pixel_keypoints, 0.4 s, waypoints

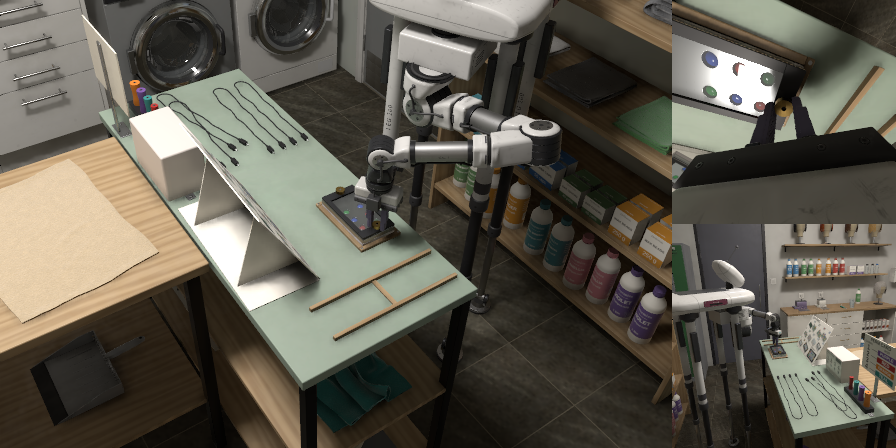R 104 -2 1829, -1 73 68, 92 28 -29, 24. Base. Camera 1287, 2 -74 -68

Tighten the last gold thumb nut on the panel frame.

R542443500539494501541501499 B500500500
